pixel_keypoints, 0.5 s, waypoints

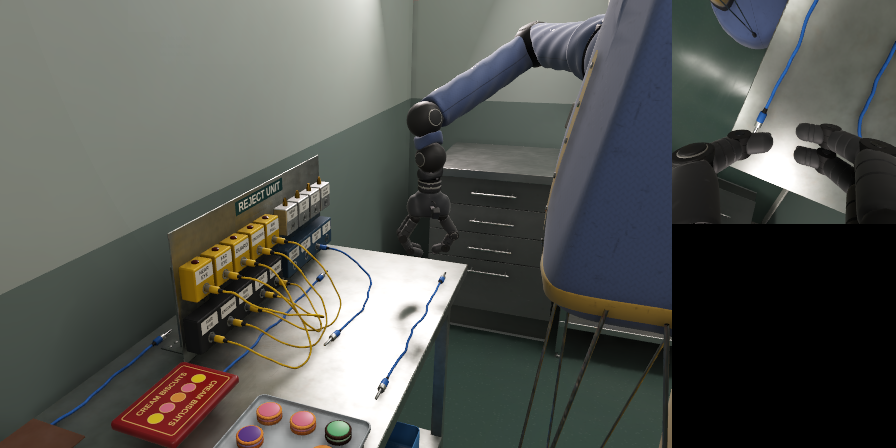R 243 77 1511, 2 93 37, -100 3 -1, 24, tips 0 -24 158, 15 23 160, -15 23 160. Base. Camera 689, -2 -94 -35

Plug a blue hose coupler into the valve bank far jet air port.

R605505497612568491596565502t500500500i500501500m500501500 B500500500
